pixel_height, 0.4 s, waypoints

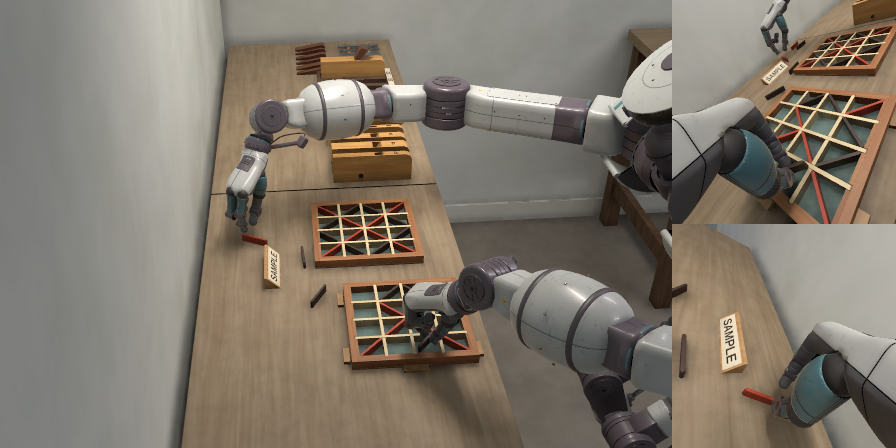R -225 1053 1594, -4 100 -7, -53 -8 -85, 5, tips 22 40 153, 24 76 155, 9 54 93. L 167 1062 1200, 2 99 14, 85 6 -52, 0, tips 22 -47 153, 24 -69 155, 9 -55 83. Base. Camera 1109, -1 55 83, 100 2 0

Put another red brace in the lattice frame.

R247221056500501500499t500500500i500500500m500499500 L427336041495500504500t500496499i501504499m500500500 B500500500
